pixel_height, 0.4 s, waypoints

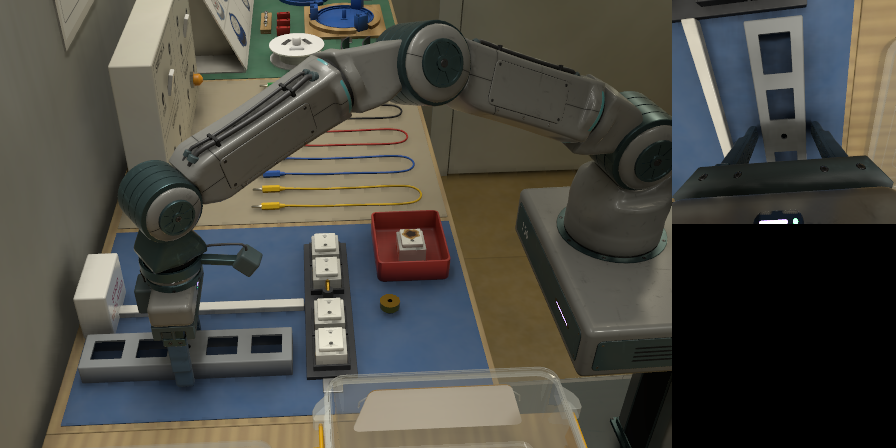R -187 696 682, 1 100 1, 5 1 -100, 76. Base. Camera 718, -1 60 80, 100 1 0

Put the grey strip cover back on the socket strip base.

R187349022500500500470 B500500500
